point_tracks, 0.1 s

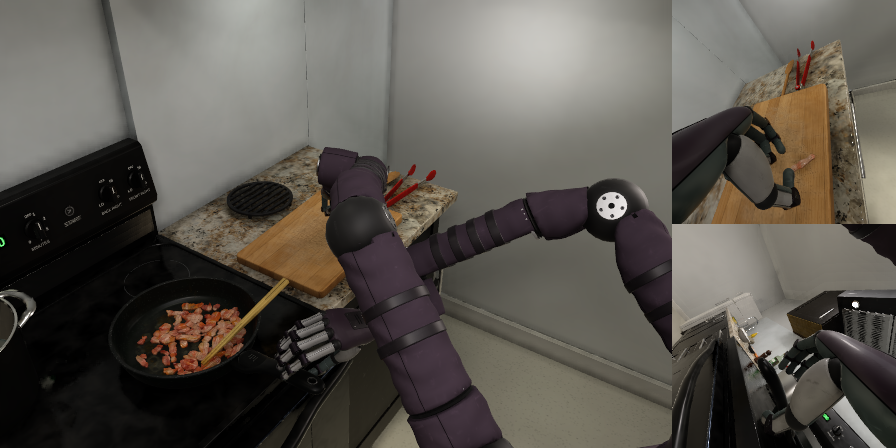R -64 250 1009, -79 59 16, -41 -31 -86, 64, tips 15 2 140, 21 81 141, 4 81 141, -12 82 136, -27 84 121. L 23 18 1396, 1 84 54, -3 54 -84, 11, tips 16 -22 122, 16 -61 123, 7 -35 80, -9 -32 70, -22 -32 63. Camera 1749, -1 -84 -54
0: (353.9, 332.0, 0.989)
1: (308.0, 374.2, 1.045)
2: (284.9, 369.1, 0.973)
3: (0.015, 0.002, 0.140)
4: (0.021, 0.081, 0.141)
5: (0.004, 0.081, 0.141)
6: (-0.012, 0.082, 0.136)
7: (-0.027, 0.084, 0.121)
10: (344.7, 185.7, 1.332)
11: (344.8, 234.5, 1.383)
12: (345.0, 227.3, 1.409)
13: (0.016, -0.022, 0.122)
14: (0.016, -0.061, 0.123)
15: (0.007, -0.035, 0.080)
16: (-0.009, -0.032, 0.070)
17: (-0.022, -0.032, 0.063)

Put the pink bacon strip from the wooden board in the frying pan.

0: (350.1, 334.8, 0.990)
1: (303.4, 376.5, 1.043)
2: (282.0, 372.0, 0.977)
3: (0.015, 0.005, 0.140)
4: (0.021, 0.076, 0.141)
5: (0.004, 0.076, 0.141)
6: (-0.012, 0.077, 0.136)
7: (-0.027, 0.079, 0.121)
10: (348.8, 192.4, 1.343)
11: (348.7, 240.6, 1.395)
12: (348.8, 233.3, 1.421)
15: (0.007, -0.035, 0.079)
